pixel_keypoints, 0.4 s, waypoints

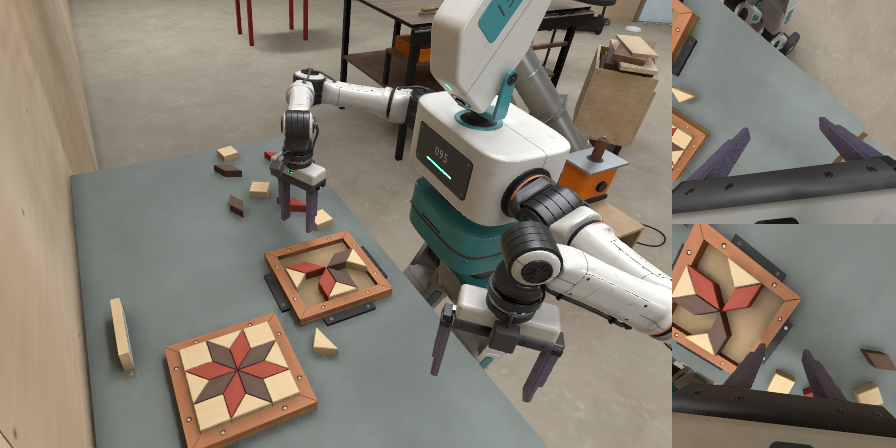R -95 -9 1174, -5 79 61, -81 -39 44, 68. L 224 238 732, -4 78 62, 95 22 -21, 128. Base. Camera 1657, 4 -79 -62

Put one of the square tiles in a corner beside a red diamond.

R434387591451450597421441576 L663653500693749500596708500 B500500500
